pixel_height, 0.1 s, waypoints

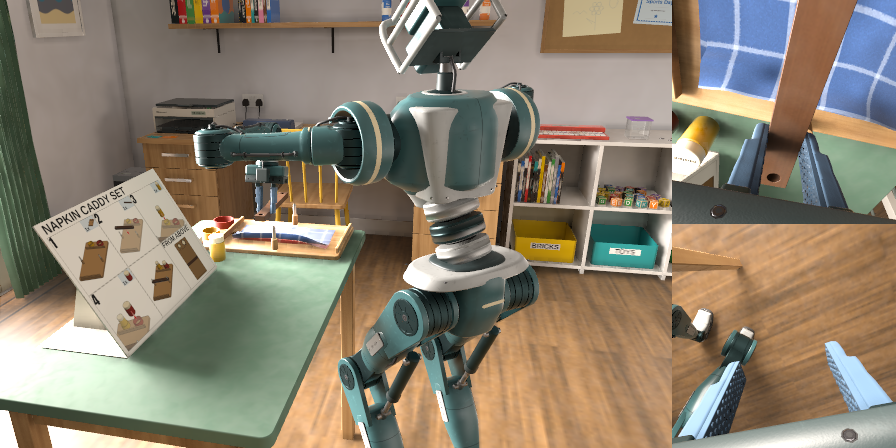R 246 459 1684, 0 100 0, 40 0 92, 70. L -201 494 1451, -5 97 -23, 98 0 -21, 27. Base. Camera 611, 0 35 94, 100 1 0

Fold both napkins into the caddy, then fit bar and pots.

R414172152501500501500 L273210111500500500473 B500500500
